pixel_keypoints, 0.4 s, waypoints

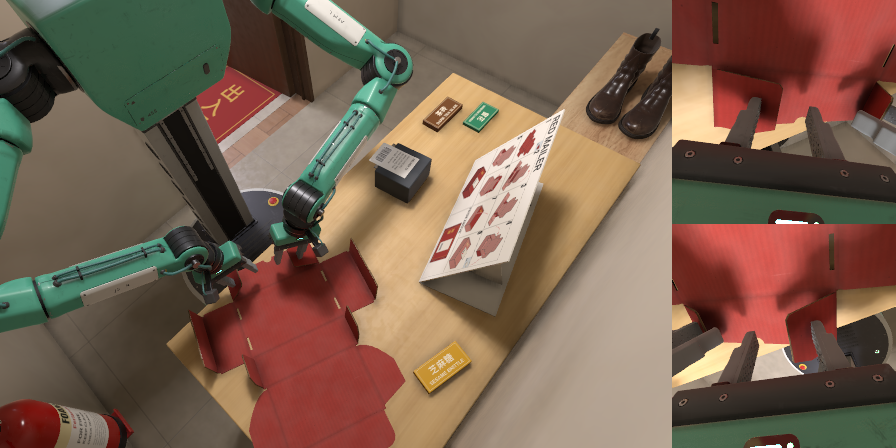R -230 125 1034, 35 36 87, -84 53 12, 57. L -118 81 1062, -24 62 75, -87 20 -44, 49. Base. Camera 994, -8 -50 -86

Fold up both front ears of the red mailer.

R361543499401569494376591484 L467487478448537486478524483 B500500500
